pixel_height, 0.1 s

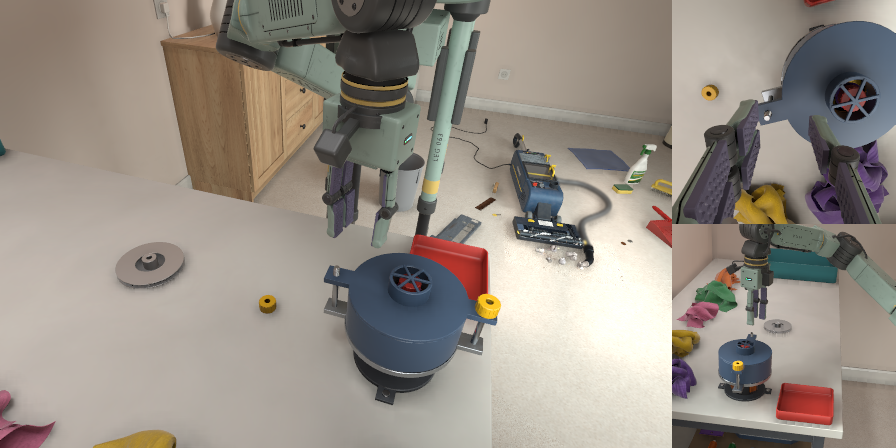R 41 282 384, 0 100 0, 85 0 -53, 41. Base. Camera 489, 3 59 80, 100 -4 0

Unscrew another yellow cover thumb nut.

R422235214500551500500 B500500500
